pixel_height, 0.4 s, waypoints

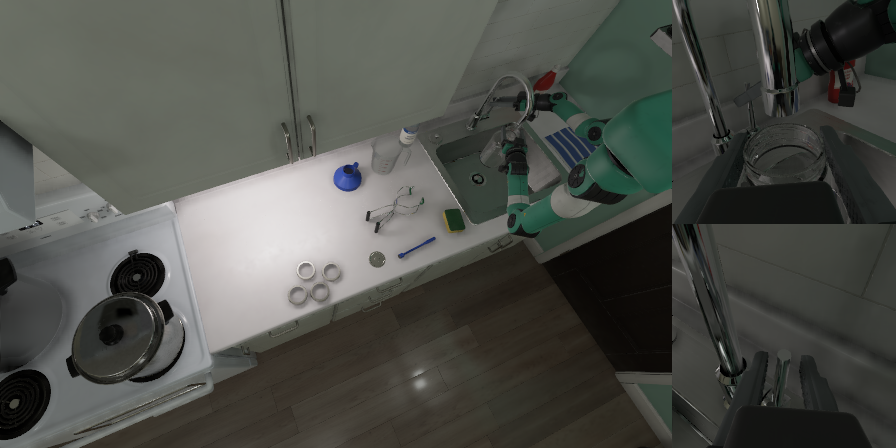R 754 1049 1085, -71 50 49, 59 5 81, 28. L 768 1012 886, 26 21 94, 96 1 -26, 62. Base. Camera 1181, 4 91 41, 100 -4 0

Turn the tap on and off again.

R493101132500501500472 L511130171500498500490 B500500500
